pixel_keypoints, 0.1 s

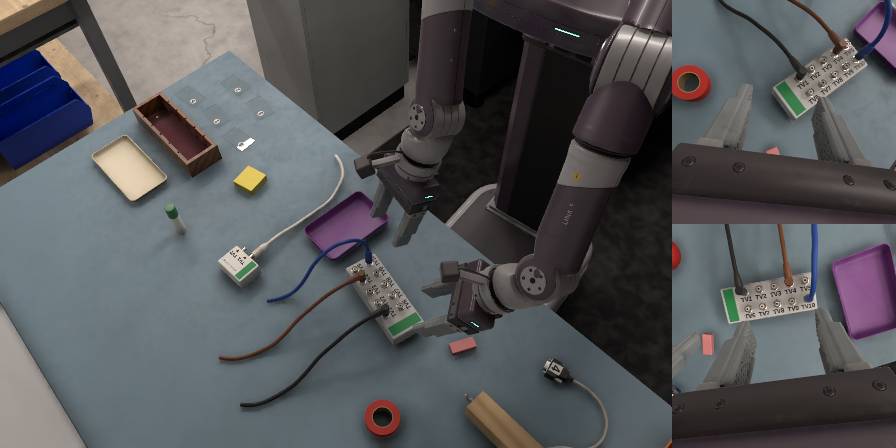R 90 1 1037, -23 69 68, -49 -69 54, 59. L 146 135 989, -59 30 75, 27 -80 54, 60. Camera 1838, -9 -57 -82

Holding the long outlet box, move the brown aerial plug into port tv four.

R577417501566523501540474501 L649601500
